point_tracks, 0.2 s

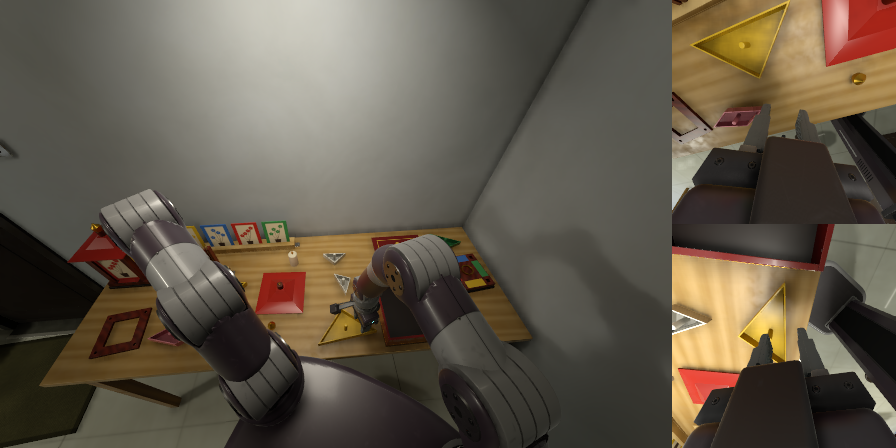R 84 320 764, 1 71 70, 37 65 -66, 38. L -416 241 769, 0 70 71, 91 29 -29, 38. Base. Camera 890, 0 -70 -71
0: (363.6, 304.0, 0.680)
1: (356.9, 313.1, 0.783)
2: (364.8, 329.6, 0.745)
10: (192.1, 276.8, 0.684)
11: (214.9, 299.9, 0.761)
12: (201.4, 293.3, 0.778)
base: (0.000, 0.000, 0.000)

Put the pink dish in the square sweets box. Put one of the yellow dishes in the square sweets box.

0: (352.4, 303.5, 0.705)
1: (347.9, 311.9, 0.809)
2: (353.2, 328.5, 0.770)
10: (177.3, 286.6, 0.685)
11: (201.0, 308.8, 0.763)
12: (187.8, 301.9, 0.779)
